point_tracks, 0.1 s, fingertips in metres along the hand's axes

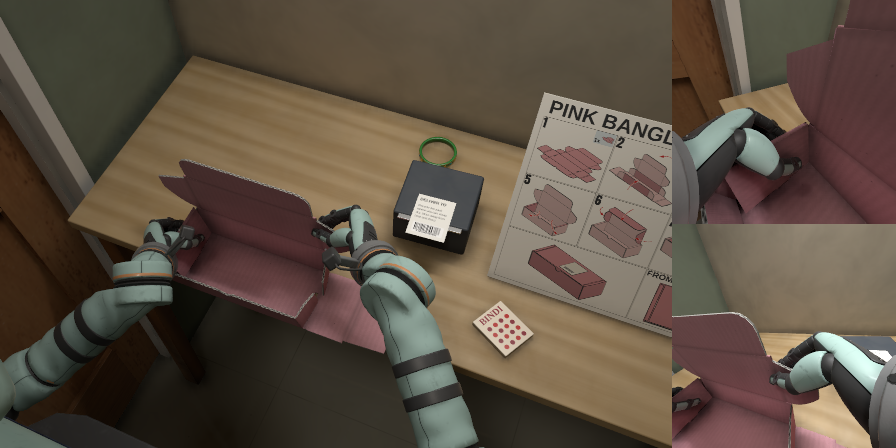R -23 8 1000, -72 5 69, 38 -81 46, 0, tips 14 34 104, 18 43 105, 4 43 104. L -235 15 1121, 54 -6 84, 76 47 -46, 16, tips 13 -23 104, 17 -52 105, 3 -51 104. Base. Camera 1743, -5 -55 -83
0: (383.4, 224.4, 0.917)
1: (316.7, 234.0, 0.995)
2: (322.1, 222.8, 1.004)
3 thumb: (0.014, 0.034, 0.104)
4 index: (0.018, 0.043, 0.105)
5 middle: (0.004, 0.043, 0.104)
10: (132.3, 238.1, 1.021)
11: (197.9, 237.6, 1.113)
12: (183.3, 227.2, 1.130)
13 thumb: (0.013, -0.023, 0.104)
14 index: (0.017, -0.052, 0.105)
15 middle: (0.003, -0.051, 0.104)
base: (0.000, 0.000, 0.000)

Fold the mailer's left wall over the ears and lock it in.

0: (382.3, 226.4, 0.923)
1: (316.3, 236.2, 1.001)
2: (321.7, 225.1, 1.010)
3 thumb: (0.017, 0.062, 0.089)
4 index: (0.016, 0.023, 0.094)
5 middle: (0.004, 0.034, 0.099)
10: (131.8, 237.7, 1.021)
11: (194.2, 235.0, 1.117)
12: (186.0, 229.1, 1.126)
13 thumb: (0.015, -0.048, 0.094)
14 index: (0.017, -0.037, 0.099)
15 middle: (0.004, -0.043, 0.101)
